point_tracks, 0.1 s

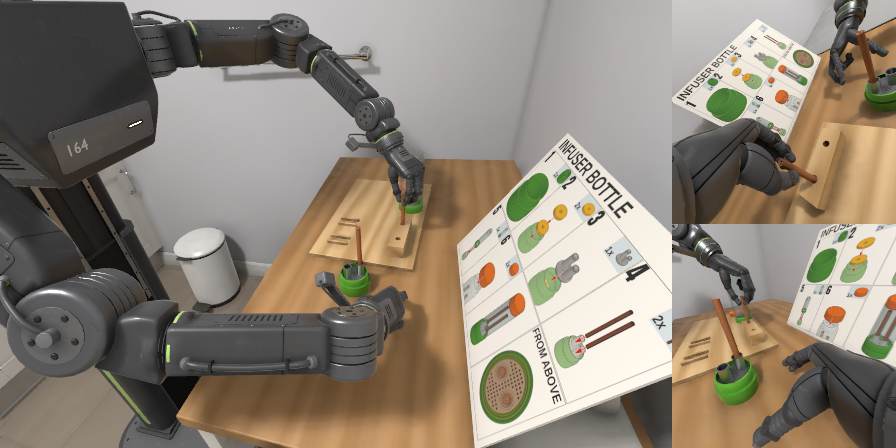R 59 140 570, -23 24 94, 91 -28 29, 81, tips 13 -8 104, 20 86 105, 5 86 105, -8 34 55, -18 33 50. L 154 -56 724, 11 85 51, -60 -35 72, 9, tips 13 -27 104, 20 -48 105, 6 -49 105, -8 -34 55, -18 -33 50. Base. Camera 471, -8 -83 -55
0: (395.2, 300.7, 0.457)
1: (342.3, 311.6, 0.556)
2: (392.0, 291.6, 0.585)
3: (0.013, -0.008, 0.104)
4: (0.020, 0.086, 0.105)
5: (0.005, 0.086, 0.105)
6: (-0.008, 0.034, 0.055)
7: (-0.018, 0.033, 0.050)
10: (402.7, 147.0, 0.663)
11: (398.3, 196.6, 0.735)
12: (407.8, 200.3, 0.714)
13: (0.013, -0.027, 0.104)
14: (0.020, -0.048, 0.105)
15: (0.006, -0.049, 0.105)
16: (-0.008, -0.034, 0.055)
17: (-0.018, -0.033, 0.050)
base: (0.000, 0.000, 0.000)

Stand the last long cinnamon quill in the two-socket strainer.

6: (-0.009, 0.034, 0.056)
10: (402.7, 147.0, 0.663)
11: (399.5, 197.1, 0.732)
12: (406.5, 199.8, 0.717)
13: (0.012, -0.031, 0.104)
14: (0.020, -0.043, 0.105)
15: (0.006, -0.044, 0.105)
17: (-0.017, -0.033, 0.049)
